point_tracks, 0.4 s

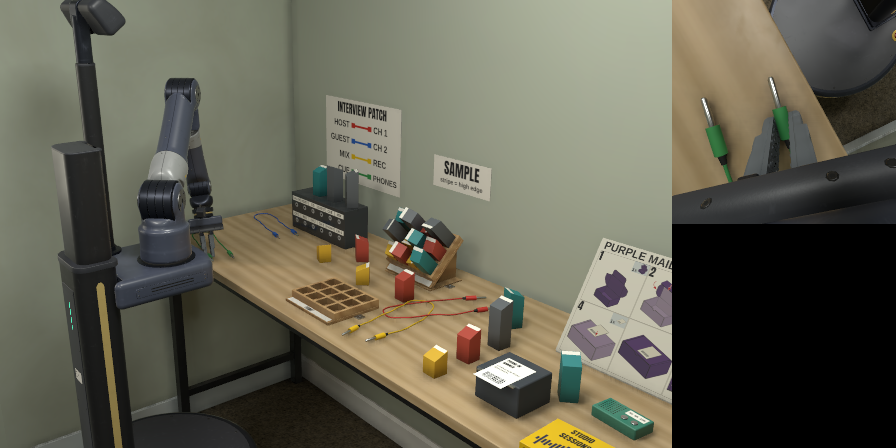R -418 99 2475, 14 99 0, -92 13 -38, 13. Base. Camera 884, -1 -95 -31
0: (202.8, 216.8, 2.475)
1: (212.8, 252.2, 2.482)
2: (203.1, 253.7, 2.469)
base: (0.000, 0.000, 0.000)

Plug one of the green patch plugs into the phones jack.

0: (204.1, 207.9, 2.466)
1: (212.7, 243.6, 2.471)
2: (206.7, 244.6, 2.463)
